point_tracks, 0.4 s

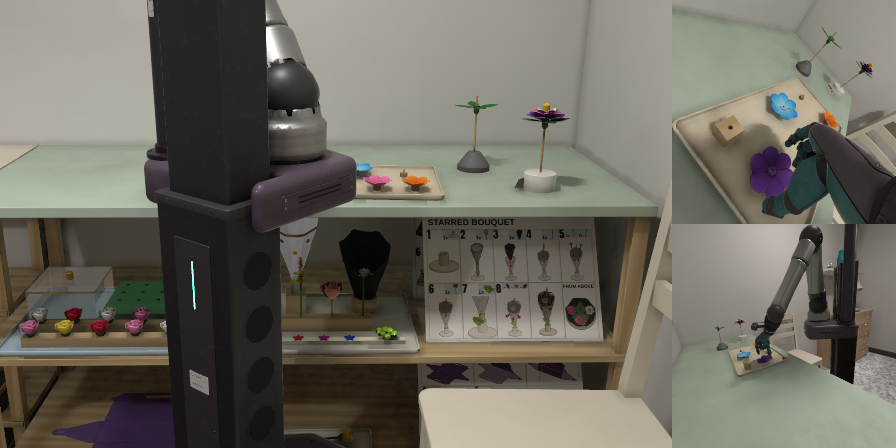R -79 -132 1720, -4 95 30, 96 -5 28, 55, tips 14 -1 124, 15 95 125, 7 43 75, -10 41 66, -21 39 60. Base. Camera 1243, 1 -95 -31
0: (302.0, 113.1, 1.684)
1: (284.4, 165.8, 1.710)
2: (316.4, 165.0, 1.731)
3: (0.014, -0.001, 0.124)
4: (0.015, 0.095, 0.125)
5: (0.007, 0.043, 0.075)
6: (-0.010, 0.041, 0.066)
7: (-0.021, 0.039, 0.060)
base: (0.000, 0.000, 0.000)

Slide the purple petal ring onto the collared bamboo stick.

0: (301.9, 123.8, 1.691)
1: (284.8, 176.2, 1.717)
2: (316.5, 175.0, 1.738)
3: (0.015, -0.001, 0.124)
5: (0.006, 0.043, 0.074)
